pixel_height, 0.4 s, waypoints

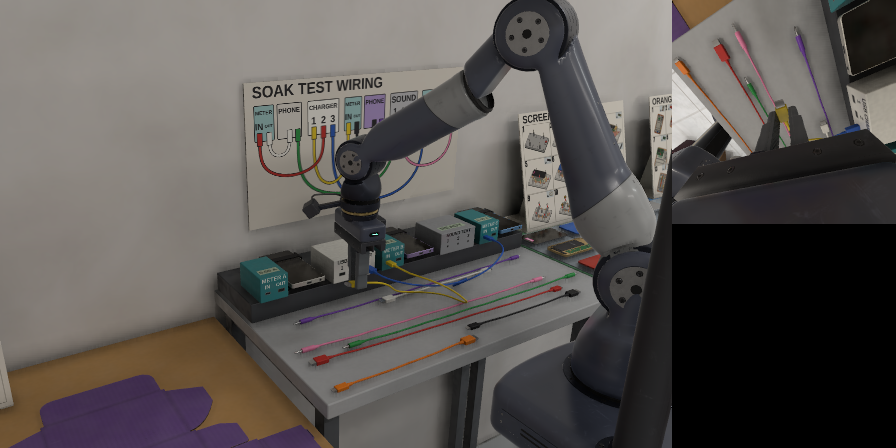R 44 492 1026, 0 100 0, -41 0 91, 16. Base. Camera 591, 0 35 94, 100 -1 0

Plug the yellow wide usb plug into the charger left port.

R377260111500568500497 B500500500
